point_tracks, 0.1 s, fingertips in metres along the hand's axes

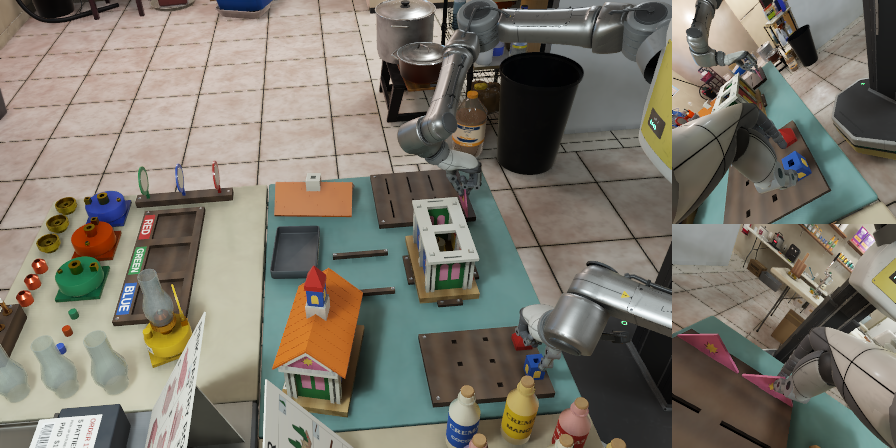R 335 -86 1561, 17 75 64, 98 -17 -6, 0, tips 18 44 134, 18 58 135, 7 47 78, -11 43 70. L 386 243 1133, 5 77 64, 7 64 -77, 22, tips 14 -24 134, 16 -77 135, 7 -47 80, -11 -44 71. Base. Camera 1008, -5 -77 -64
0: (461.3, 152.0, 1.485)
1: (459.4, 190.7, 1.562)
2: (467.0, 189.3, 1.560)
3 thumb: (0.018, 0.044, 0.134)
4 index: (0.018, 0.058, 0.135)
5 middle: (0.007, 0.047, 0.078)
6 ring: (-0.011, 0.043, 0.070)
10: (550.2, 308.7, 1.056)
11: (542.5, 360.5, 1.117)
12: (535.1, 342.6, 1.149)
13 thumb: (0.014, -0.024, 0.134)
14 index: (0.016, -0.077, 0.135)
15 middle: (0.007, -0.047, 0.080)
16 ring: (-0.011, -0.044, 0.071)
base: (0.000, 0.000, 0.000)

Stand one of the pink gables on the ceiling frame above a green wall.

3 thumb: (0.023, 0.085, 0.109)
4 index: (0.027, 0.019, 0.108)
5 middle: (0.007, 0.047, 0.075)
6 ring: (-0.011, 0.043, 0.067)
10: (550.1, 308.7, 1.056)
11: (542.4, 360.5, 1.117)
12: (535.0, 342.6, 1.149)
13 thumb: (0.015, -0.024, 0.135)
14 index: (0.017, -0.077, 0.135)
